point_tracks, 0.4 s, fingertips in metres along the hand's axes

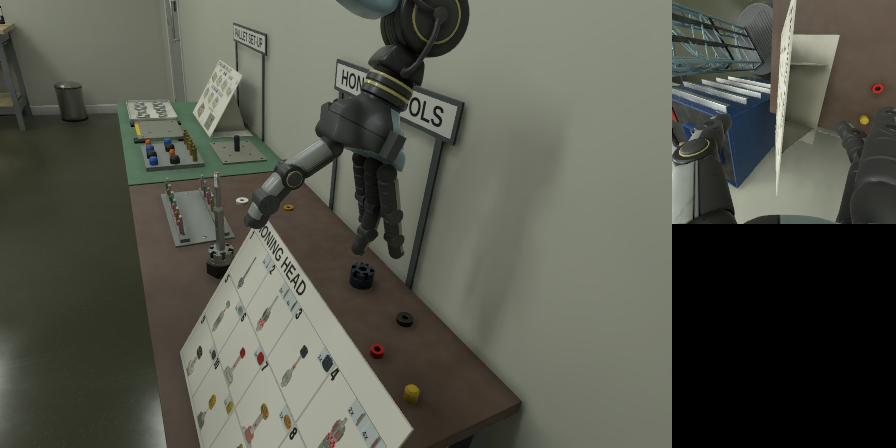R -25 5 534, -45 86 22, 75 23 62, 145, tips 0 -86 176, 30 120 161, 0 83 179, -30 123 159. Camera 580, 9 -87 -48
0: (358.5, 143.5, 0.507)
1: (261.5, 211.2, 0.483)
2: (361.0, 239.9, 0.585)
3 thumb: (0.000, -0.086, 0.176)
4 index: (0.030, 0.120, 0.161)
5 middle: (0.000, 0.083, 0.179)
6 ring: (-0.030, 0.123, 0.159)

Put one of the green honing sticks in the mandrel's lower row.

0: (304.4, 94.3, 0.563)
1: (251.5, 178.6, 0.544)
2: (324.0, 179.8, 0.644)
3 thumb: (0.000, -0.072, 0.176)
4 index: (0.030, 0.124, 0.157)
5 middle: (0.000, 0.066, 0.178)
6 ring: (-0.030, 0.125, 0.157)
